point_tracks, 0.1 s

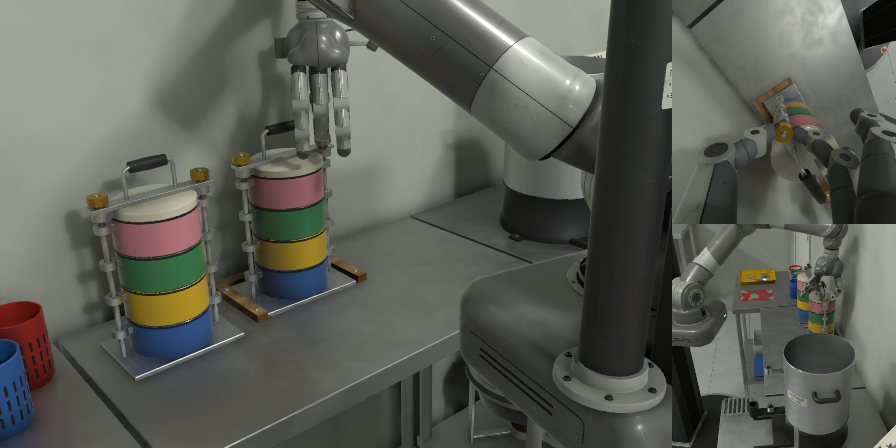R -23 -147 1180, 5 95 32, 4 32 -95, 18, tips 0 -22 176, 30 95 176, 0 19 178, -30 95 176. Camera 559, -4 -93 -38
0: (316.6, 55.3, 1.141)
1: (320.5, 129.1, 1.198)
2: (321.1, 133.9, 1.161)
3: (0.000, -0.022, 0.176)
4: (0.030, 0.095, 0.176)
5: (0.000, 0.019, 0.178)
6: (-0.030, 0.095, 0.176)

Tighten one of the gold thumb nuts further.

0: (317.0, 54.7, 1.141)
1: (321.0, 129.4, 1.191)
2: (321.3, 132.3, 1.169)
3: (0.000, -0.004, 0.168)
4: (0.030, 0.094, 0.176)
5: (0.000, -0.010, 0.165)
6: (-0.030, 0.094, 0.176)
